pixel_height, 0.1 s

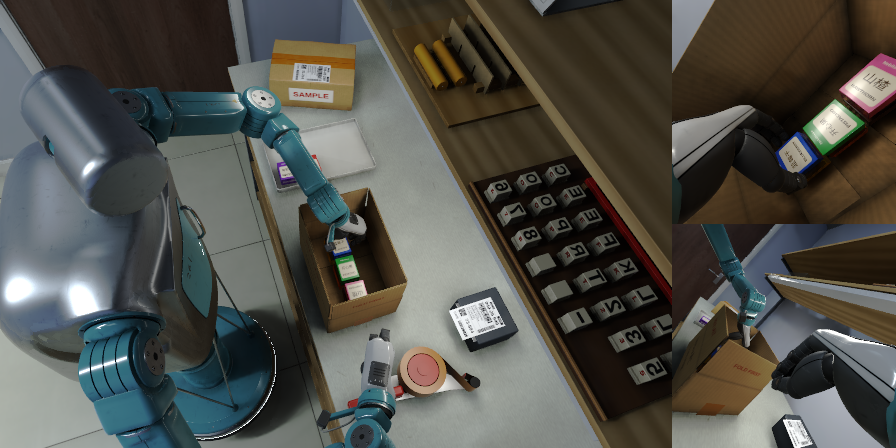R 118 929 253, 12 82 56, 18 -57 80, 0, tips 15 41 124, 21 51 126, 5 49 125. L 58 1092 562, -29 96 -1, -91 -28 -31, 57, tips 15 -11 125, 21 -82 126, 4 -82 125. Base. Camera 1161, 4 87 49, 100 -4 0

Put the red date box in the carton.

Rt500502499i500498499m499499499 L341237091500500500501t500500500i500500500m500500500 B500500500
